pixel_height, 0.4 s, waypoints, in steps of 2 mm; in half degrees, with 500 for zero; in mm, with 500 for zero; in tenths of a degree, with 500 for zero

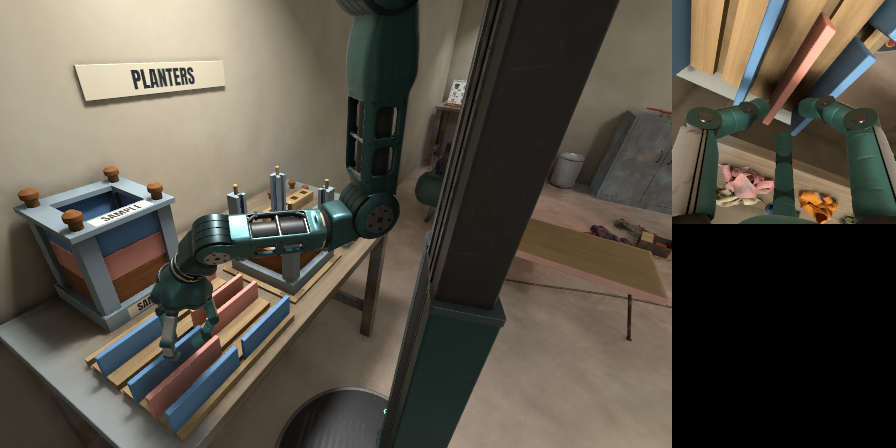R -260 506 406, -12 97 -22, 86 -1 -51, 34, tips 0 -25 153, 22 13 152, -22 13 153. Base. Camera 1398, 3 50 87, 100 -6 0

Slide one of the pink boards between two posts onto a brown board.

R179358433497497503501t500499500i500500500m500500500 B500500500
